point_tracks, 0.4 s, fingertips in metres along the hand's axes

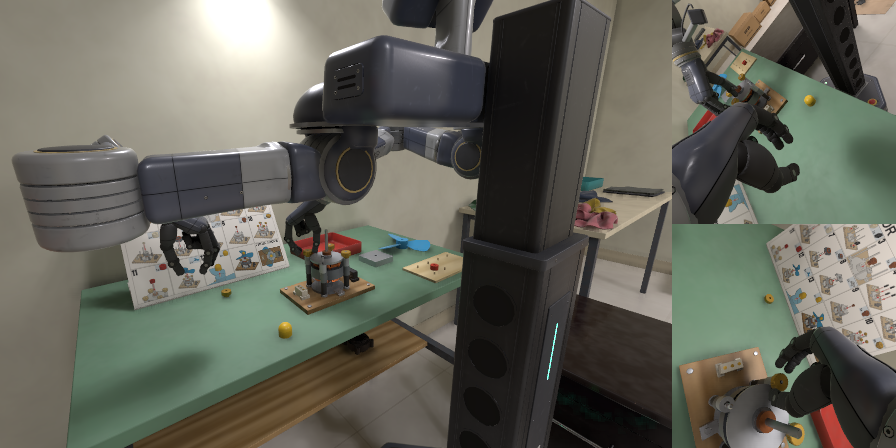R -77 64 813, 14 95 29, -97 7 23, 28, tips 14 25 125, 23 67 125, 6 68 125, -10 40 61, -22 40 55. L -281 84 618, 1 96 26, -96 9 -27, 26, tips 15 -26 124, 24 -68 125, 6 -68 125, -10 -40 66, -22 -39 59. Base. Camera 388, -2 -97 -26
0: (296.9, 202.6, 0.778)
1: (313.9, 247.3, 0.807)
2: (296.1, 248.3, 0.818)
3 thumb: (0.014, 0.025, 0.125)
4 index: (0.023, 0.067, 0.125)
5 middle: (0.006, 0.068, 0.125)
6 ring: (-0.010, 0.040, 0.061)
7 little: (-0.022, 0.040, 0.055)
10: (182.2, 206.0, 0.587)
11: (177.8, 267.7, 0.612)
12: (203.6, 264.8, 0.624)
13 thumb: (0.015, -0.026, 0.124)
14 index: (0.024, -0.068, 0.125)
15 middle: (0.006, -0.068, 0.125)
16 ring: (-0.010, -0.040, 0.066)
17 little: (-0.022, -0.039, 0.059)
base: (0.000, 0.000, 0.000)

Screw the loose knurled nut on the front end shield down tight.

0: (300.3, 205.3, 0.772)
1: (314.6, 247.4, 0.824)
2: (297.6, 252.4, 0.804)
3 thumb: (0.015, 0.025, 0.125)
4 index: (0.024, 0.067, 0.125)
5 middle: (0.005, 0.069, 0.125)
6 ring: (-0.010, 0.040, 0.063)
7 little: (-0.021, 0.038, 0.058)
10: (182.0, 206.0, 0.587)
11: (177.5, 267.8, 0.612)
12: (203.5, 264.8, 0.624)
13 thumb: (0.016, -0.026, 0.124)
